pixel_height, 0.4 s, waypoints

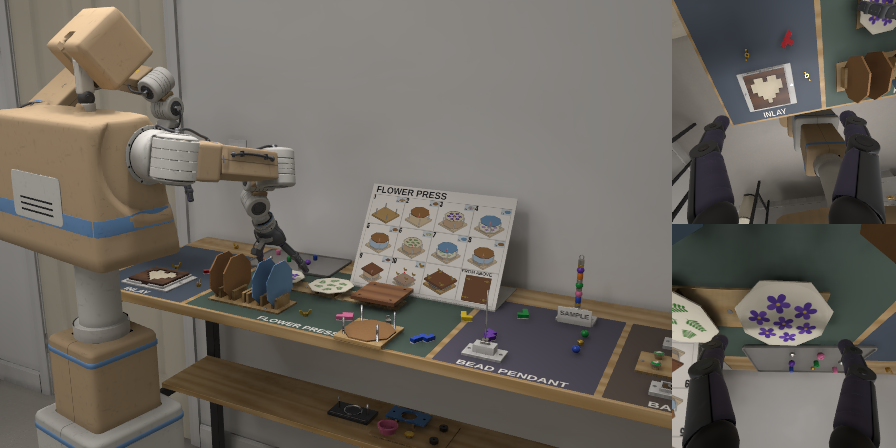R -155 631 1941, 25 87 44, -87 0 49, 126, tips 0 -75 146, 0 74 147. L -454 431 1965, 0 100 0, 78 0 -63, 126, tips 0 75 146, 0 -74 147. Base. Camera 692, 0 26 97, 100 1 0

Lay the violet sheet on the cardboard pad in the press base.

R282274029t500500500i500500500 L172192261500500500500
